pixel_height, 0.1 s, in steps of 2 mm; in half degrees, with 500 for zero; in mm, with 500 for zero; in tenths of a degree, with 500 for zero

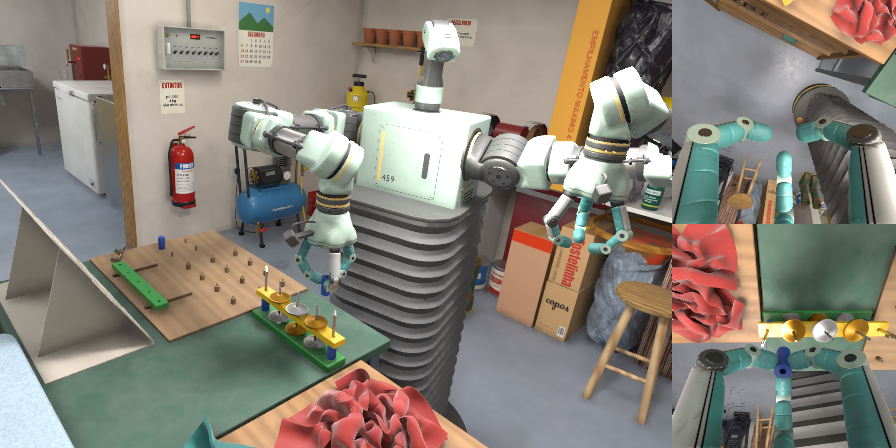R 15 427 788, 0 100 1, -23 -1 97, 13, tips 0 -16 132, 12 7 132, -12 7 132. L 424 292 726, 0 100 0, -99 0 -11, 31, tips 0 23 132, 20 -12 133, -20 -12 133. Base. Camera 1410, 3 36 93, 100 -8 0

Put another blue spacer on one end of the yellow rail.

R336290492499500500487t500503499i496497497m504498497 L578246559500500500501t500500500i500500500m500500500 B500500500
